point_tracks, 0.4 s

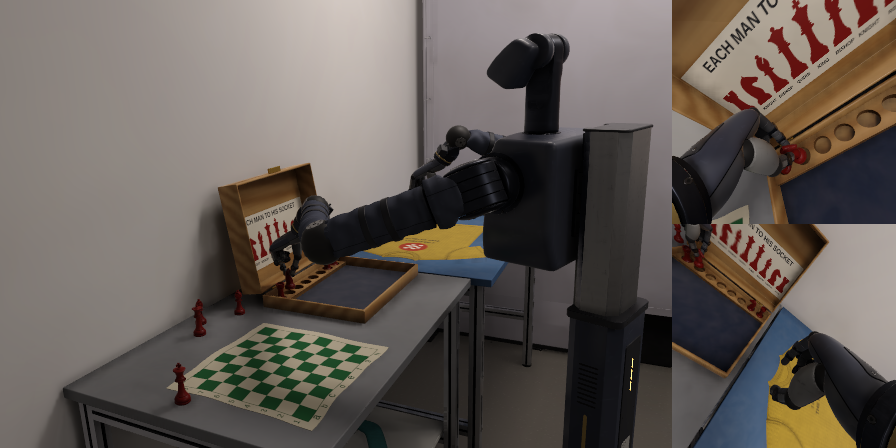R 273 -71 1810, 4 97 24, -90 -6 43, 22, tips 15 21 124, 15 73 125, 6 43 74, -10 40 66, -21 39 59. L -134 134 1646, 3 96 27, 89 9 -45, 0, tips 15 -36 124, 16 -58 125, 7 -45 63, -10 -42 56, -22 -42 51. Base. Camera 608, -4 -97 -24
0: (422.2, 161.7, 1.781)
1: (429.0, 200.4, 1.800)
2: (416.1, 199.8, 1.819)
3: (0.015, 0.021, 0.124)
4: (0.015, 0.073, 0.125)
5: (0.006, 0.043, 0.074)
6: (-0.010, 0.040, 0.066)
7: (-0.021, 0.039, 0.059)
10: (285.3, 229.8, 1.613)
11: (290.7, 270.9, 1.641)
12: (284.7, 269.9, 1.650)
13: (0.015, -0.036, 0.124)
14: (0.016, -0.058, 0.125)
15: (0.007, -0.045, 0.063)
16: (-0.010, -0.042, 0.056)
17: (-0.022, -0.042, 0.051)
base: (0.000, 0.000, 0.000)

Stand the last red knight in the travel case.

0: (422.2, 161.6, 1.781)
1: (429.1, 200.3, 1.800)
2: (416.2, 199.7, 1.818)
4: (0.015, 0.071, 0.125)
5: (0.006, 0.044, 0.074)
10: (285.5, 232.5, 1.616)
11: (290.8, 273.4, 1.644)
12: (284.7, 272.4, 1.654)
13: (0.017, -0.054, 0.117)
14: (0.019, -0.039, 0.117)
16: (-0.011, -0.043, 0.056)
17: (-0.021, -0.041, 0.051)
